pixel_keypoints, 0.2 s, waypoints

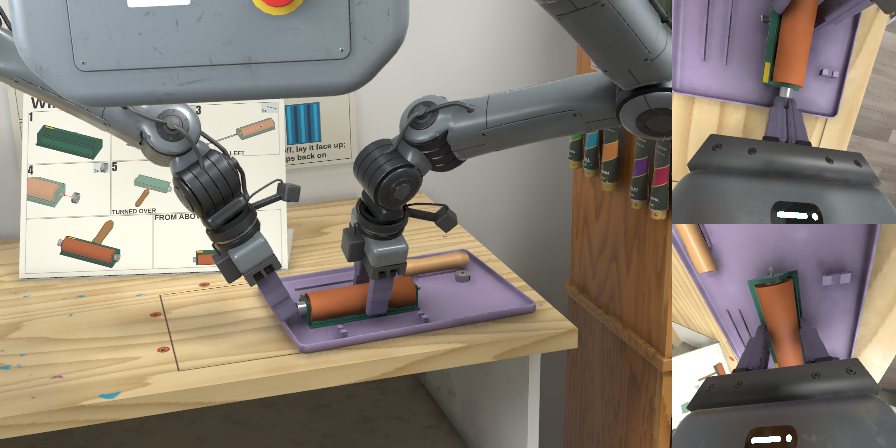R 48 94 1456, -8 75 65, 30 64 -70, 43. L -70 112 1425, 45 79 42, 31 30 -90, 5. Base. Camera 1444, -4 -94 -33

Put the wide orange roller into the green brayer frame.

R542503499525575501541627498 L405517500451627499445615502 B500500500
